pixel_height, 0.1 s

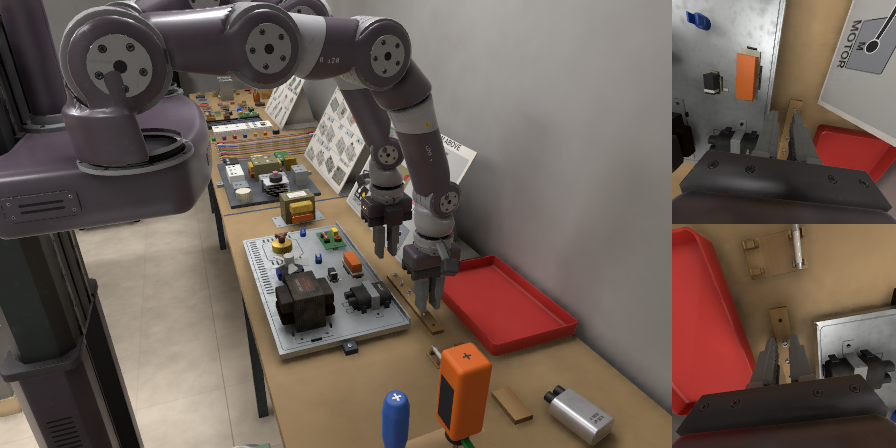R 161 546 743, -1 100 0, -95 -1 -32, 19. L 92 507 880, 0 100 0, 95 -1 32, 19. Base. Camera 568, -1 45 89, 100 3 0

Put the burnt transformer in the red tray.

R427296035500500500500 L381243075500500501500 B500500500
